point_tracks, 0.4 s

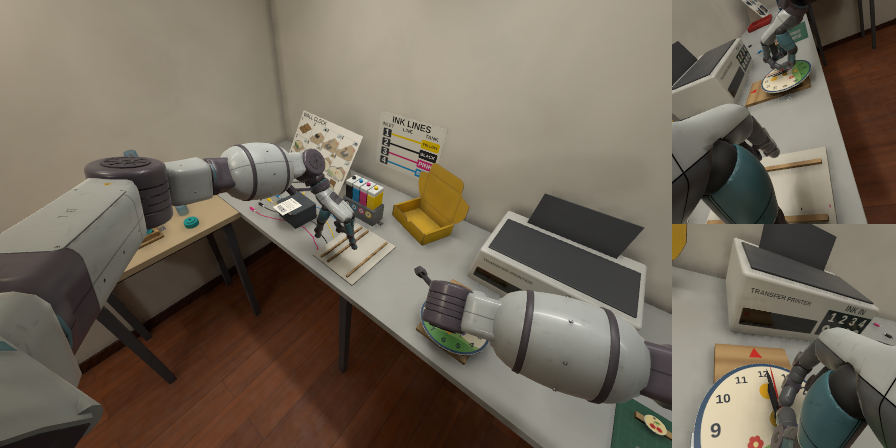R 327 254 719, 3 62 78, 96 -22 14, 0, tips 25 47 134, 30 68 136, 9 55 79. L 0 49 880, -5 82 57, -91 -27 31, 76, tips 21 7 153, 21 -123 155, 9 -55 93. Base. Camera 718, 0 -75 -66
0: (473.9, 300.1, 0.625)
1: (453.8, 319.0, 0.718)
2: (460.5, 317.0, 0.721)
3: (0.025, 0.047, 0.134)
4: (0.030, 0.068, 0.136)
5: (0.009, 0.055, 0.079)
10: (337.1, 206.6, 0.812)
11: (322.0, 233.9, 0.895)
12: (348.6, 242.3, 0.865)
13: (0.021, 0.007, 0.153)
14: (0.021, -0.123, 0.155)
15: (0.009, -0.055, 0.093)
base: (0.000, 0.000, 0.000)

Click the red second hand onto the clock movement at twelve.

0: (473.5, 300.1, 0.626)
1: (453.1, 319.2, 0.718)
2: (460.7, 316.9, 0.721)
3: (0.025, 0.040, 0.134)
4: (0.030, 0.075, 0.136)
5: (0.009, 0.054, 0.084)
10: (337.0, 206.6, 0.812)
11: (322.0, 234.0, 0.895)
12: (348.5, 242.3, 0.865)
14: (0.021, -0.123, 0.154)
15: (0.009, -0.055, 0.092)
